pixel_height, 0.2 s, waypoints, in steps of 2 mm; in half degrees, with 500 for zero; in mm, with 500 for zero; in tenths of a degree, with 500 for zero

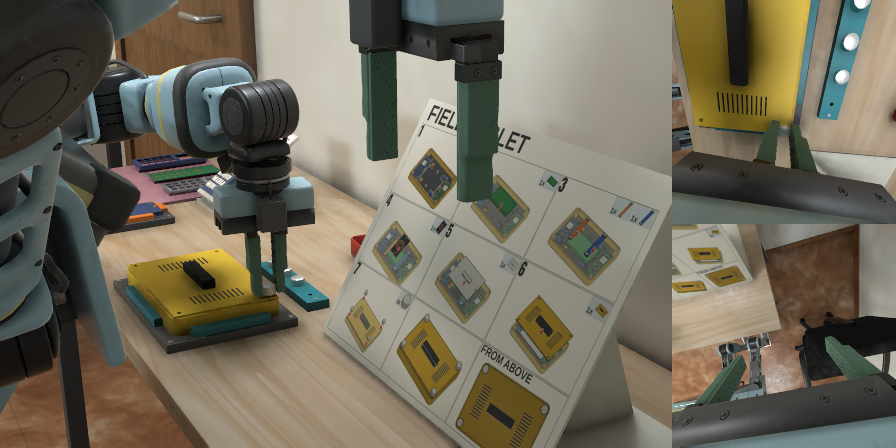R 51 182 696, 0 100 -1, 42 -1 -91, 110. L -98 471 1246, -1 100 0, 95 1 31, 16. Base. Camera 1283, -1 31 95, 100 3 0

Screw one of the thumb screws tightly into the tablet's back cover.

R425159551 L267284404500547500493
